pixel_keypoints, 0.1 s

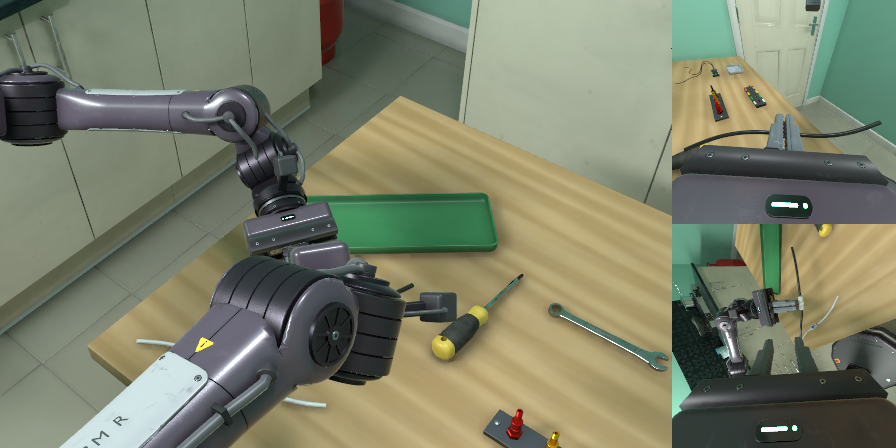R -26 71 765, -18 -1 98, 14 99 4, 30. L -29 94 950, 30 84 -45, -95 24 -19, 3. Camera 885, -2 -71 -71

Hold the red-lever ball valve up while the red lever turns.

R513665524483574512489645522 L459487499482601483496595482
